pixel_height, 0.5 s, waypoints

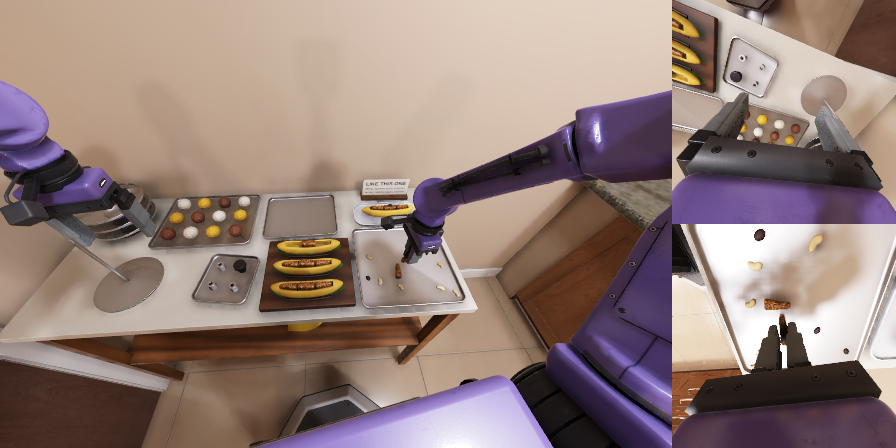R 202 514 344, -1 100 0, -16 0 99, 13. L -407 325 270, 0 100 0, -98 0 -22, 94. Base. Camera 590, 0 74 67, 100 0 0

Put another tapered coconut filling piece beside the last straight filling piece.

R355242101500511500499 L117232265 B500500500
